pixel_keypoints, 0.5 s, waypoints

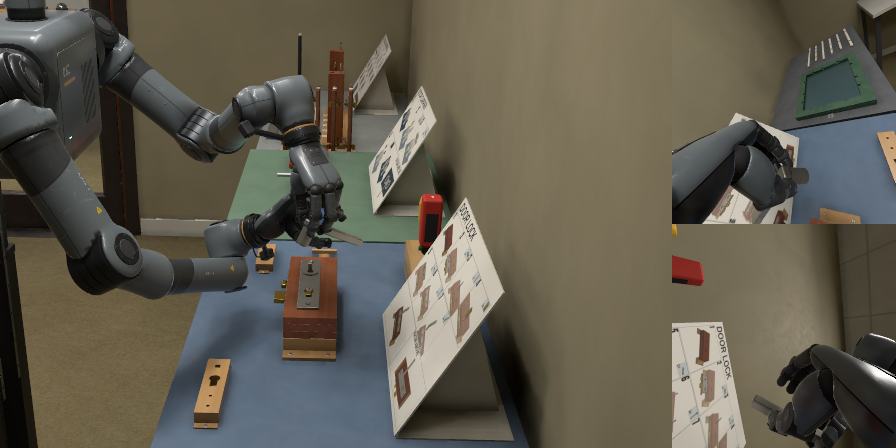R -10 7 1564, 79 35 -51, 40 -92 -1, 34, tips 17 21 123, 26 72 125, 6 72 125, -13 40 67. L -43 1 1478, -5 91 41, -57 -36 74, 14, tips 17 -31 123, 25 -60 125, 6 -61 124, -13 -42 57. Base. Camera 826, 3 -93 -37

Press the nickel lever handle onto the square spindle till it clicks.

R433470500476524499488483499t500500500i500500500m500500500r500500500 L487388497482484494487491500t505466485i498519492m500516492r500501500 B500500500
